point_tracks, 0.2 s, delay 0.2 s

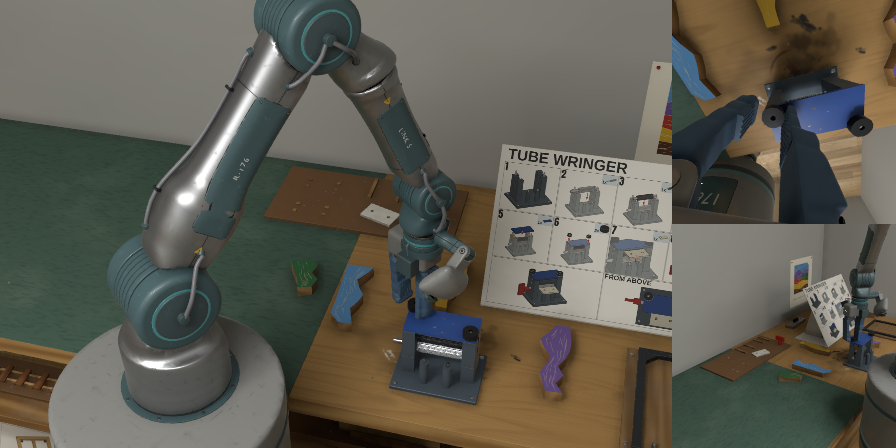R 143 141 1621, 3 79 62, 67 44 -60, 33. Base. Camera 1238, -3 -79 -62
0: (421.6, 251.8, 1.547)
1: (408.8, 299.0, 1.637)
2: (431.6, 314.3, 1.606)
base: (0.000, 0.000, 0.000)

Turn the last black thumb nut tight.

0: (424.7, 249.3, 1.553)
1: (407.3, 302.3, 1.631)
2: (438.5, 305.9, 1.622)
